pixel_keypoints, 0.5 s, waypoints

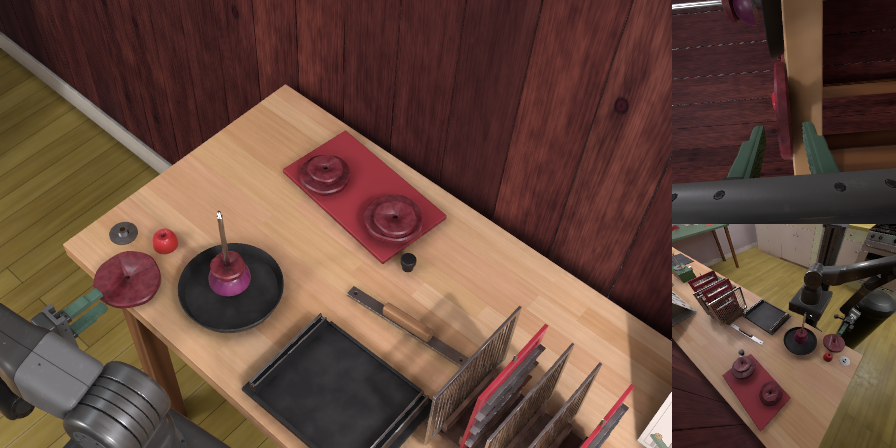R -450 148 1670, 68 -58 45, 0 62 79, 37. Base. Camera 1420, 0 -61 -79

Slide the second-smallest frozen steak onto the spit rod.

R195635451249556459257618468 B500500500
